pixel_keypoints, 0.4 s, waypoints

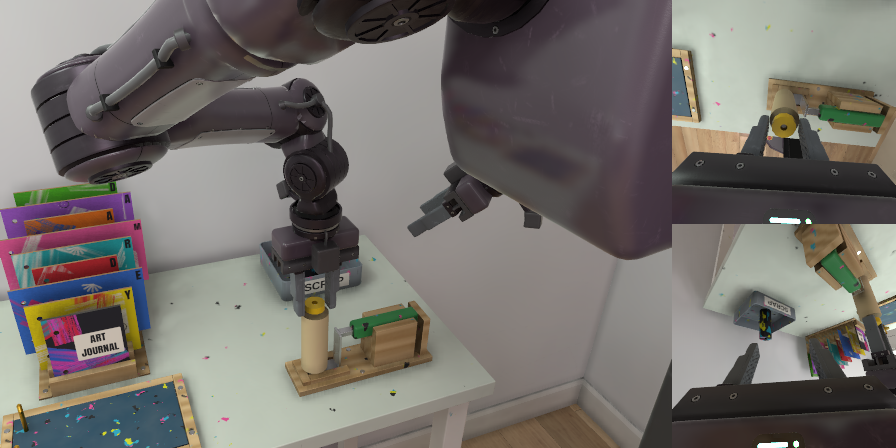R 138 -10 958, -68 46 57, -38 44 -82, 64. L -30 112 871, -2 88 47, 91 -18 38, 37. Base. Camera 1458, 3 -88 -48

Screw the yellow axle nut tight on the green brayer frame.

R648432500 L479507500484613492472618508 B500500500
